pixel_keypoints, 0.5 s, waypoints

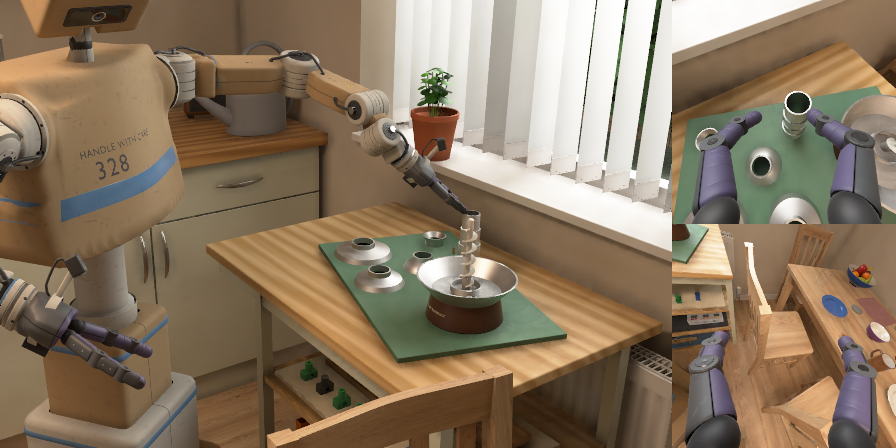R -246 174 975, 86 47 19, 18 8 -98, 126, tips 0 -74 146, 0 74 147. L 269 -47 1743, 74 58 32, 12 36 -93, 52, tips 0 35 146, 0 -34 146. Base. Camera 776, 1 -93 -36

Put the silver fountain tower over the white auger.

R214643500307686500298731500 L593439498634496499627482494t500495500i500505500 B500500500
